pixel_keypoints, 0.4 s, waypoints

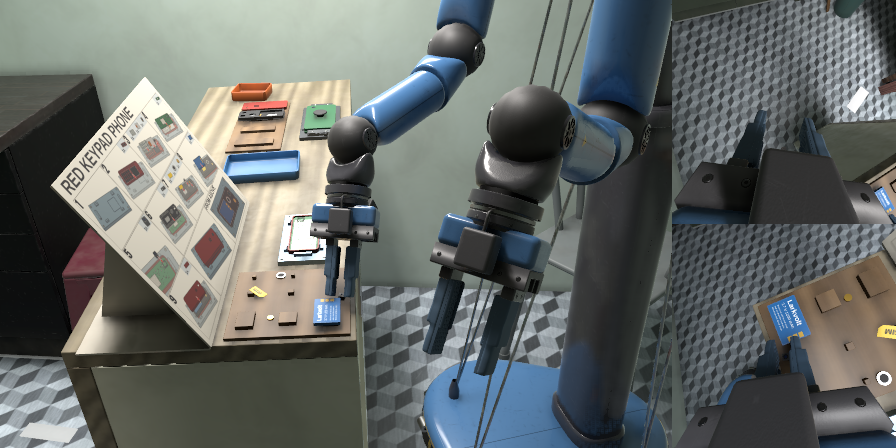R 6 95 957, -8 99 -9, -97 -6 23, 17. L 118 121 614, -29 96 3, -80 -26 54, 43. Base. Camera 592, -6 -86 -50

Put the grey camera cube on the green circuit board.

R511474500514595500493593499 L660508500593670500653706500 B500500500
